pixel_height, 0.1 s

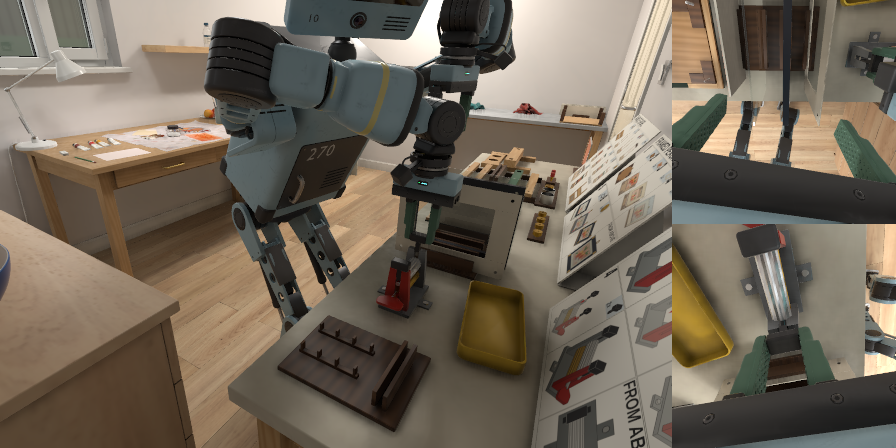R 166 302 623, 0 100 1, -85 -1 52, 31. L 235 133 781, 0 100 0, -69 0 -72, 110. Base. Camera 421, 1 42 91, 100 -3 0

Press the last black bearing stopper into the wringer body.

R418238108500500500469 L446127288 B500500500
